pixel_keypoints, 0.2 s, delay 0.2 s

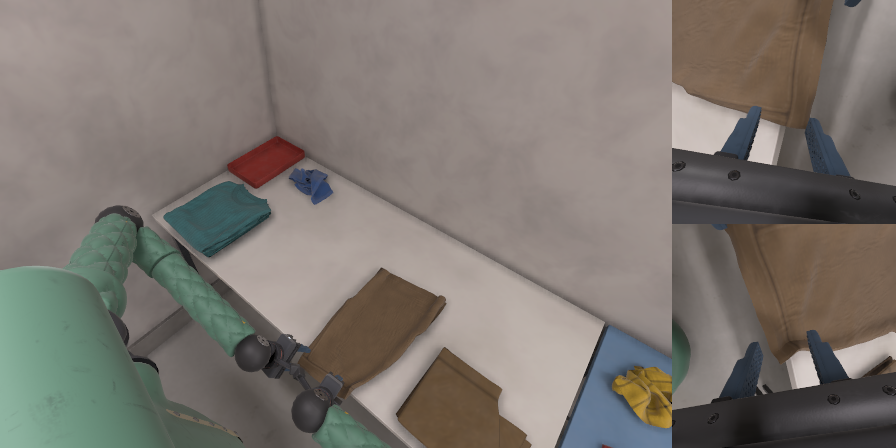R -9 457 1016, 22 19 96, 55 -84 4, 50. L -105 394 1074, 49 35 80, -55 83 -3, 50. Base. Camera 1124, 0 -68 -73

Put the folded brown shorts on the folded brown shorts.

R484762502488762502503726501 L437697501455716501470683500 B500500500
